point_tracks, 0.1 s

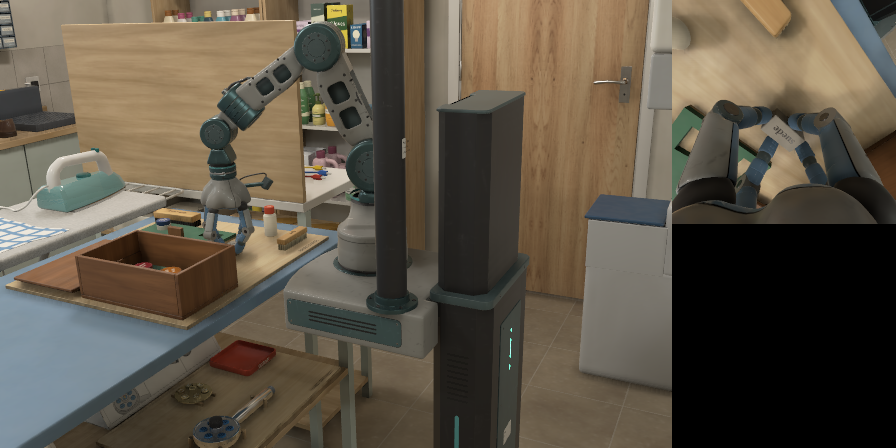R -242 47 1644, 5 95 31, -49 29 -82, 52, tips 0 -35 157, 21 0 158, 0 36 158, -24 0 159. Base. Camera 584, -4 -95 -31
0: (224.2, 193.0, 1.607)
1: (238.6, 238.8, 1.674)
2: (219.3, 248.7, 1.615)
3: (0.000, -0.035, 0.157)
4: (0.021, 0.000, 0.158)
5: (0.000, 0.036, 0.158)
6: (-0.024, 0.000, 0.159)
base: (0.000, 0.000, 0.000)

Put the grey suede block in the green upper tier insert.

0: (222.6, 185.7, 1.610)
1: (235.6, 232.9, 1.669)
2: (218.3, 240.0, 1.625)
3: (0.000, -0.030, 0.156)
4: (0.017, 0.000, 0.156)
5: (0.000, 0.028, 0.156)
6: (-0.017, 0.000, 0.156)
